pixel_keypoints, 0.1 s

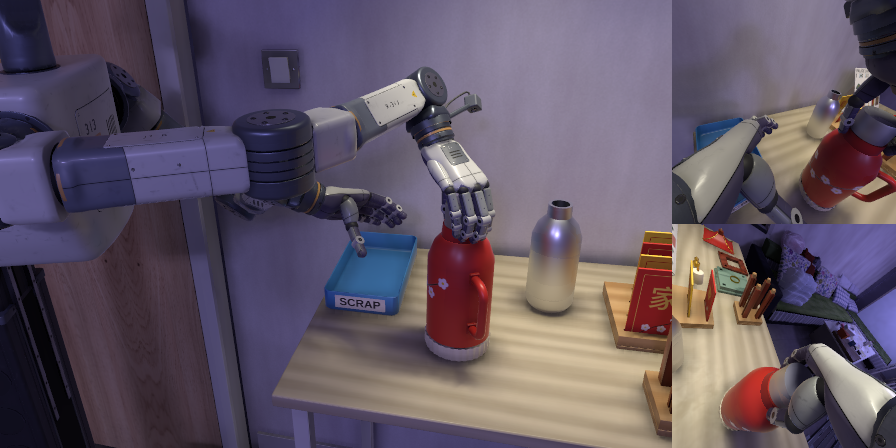R 207 2 940, 5 90 43, 49 35 -79, 55, tips 14 12 124, 21 82 125, 4 83 125, -13 75 121, -28 78 110. L 87 23 1027, 67 74 -6, -51 39 -77, 96, tips 15 30 113, 21 -123 113, 4 -123 114, -12 -124 111, -29 -119 90. Base. Camera 1430, -5 -90 -43

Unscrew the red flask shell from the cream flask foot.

R627402505615496499635518508t503544486i499474495m500484497r500495499l500500500 L502443500532539500562498500t500500499i500500500m500500500r500500500l500499499
